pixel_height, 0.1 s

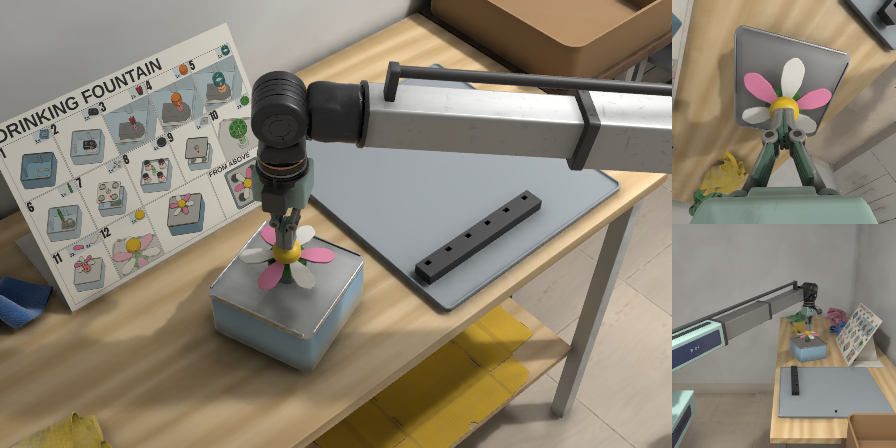R -66 939 870, 0 100 0, 97 0 -24, 0. Base. Camera 1109, 0 72 69, 100 0 0

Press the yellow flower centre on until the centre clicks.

R285241160500500500501 B500500500
